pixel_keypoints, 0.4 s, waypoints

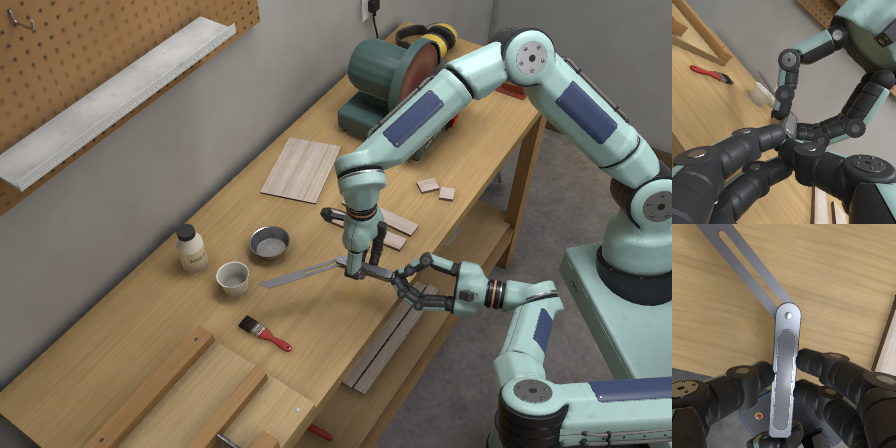R 59 87 1428, 6 64 77, 39 -72 57, 15, tips 0 -19 175, 15 18 178, -15 18 177. L 141 114 1420, -96 -16 25, 12 -98 -17, 0, tips 0 6 175, 15 -8 178, -15 -3 176. Camera 1227, -4 -66 -75

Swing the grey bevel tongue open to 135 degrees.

R525506500525565503529553497t500522490i500480491m500481492 L620600504566575504563588498t500480488i500519491m500514493
